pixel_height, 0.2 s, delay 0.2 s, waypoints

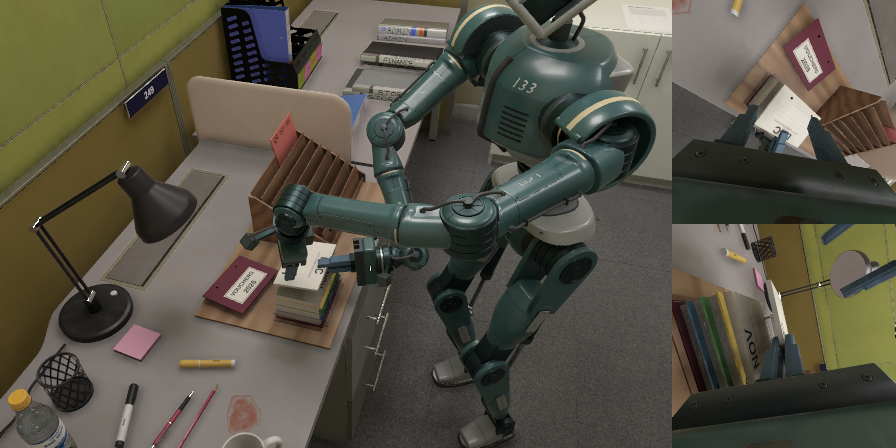R -45 917 877, -100 8 -4, -8 -100 2, 5. L -118 818 804, -16 94 30, -22 -33 92, 70. Base. Camera 1047, -1 67 74, 100 2 0

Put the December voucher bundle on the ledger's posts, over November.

R322266127500500500495 L285257230499500499500 B500500500
